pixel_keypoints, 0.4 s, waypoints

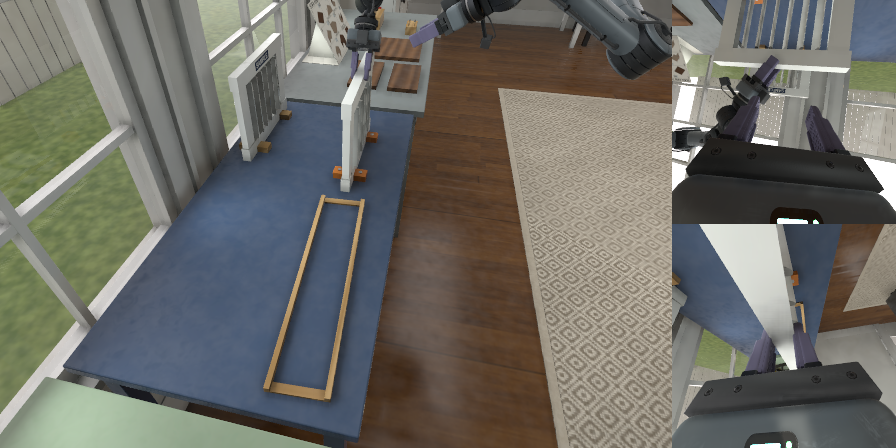R 71 -442 1174, -11 97 22, 97 15 -16, 28. L 213 -472 987, -71 15 69, -49 59 -64, 66. Base. Camera 767, 0 -73 -68

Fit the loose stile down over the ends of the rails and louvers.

R528214502509277505537281500 L628181500
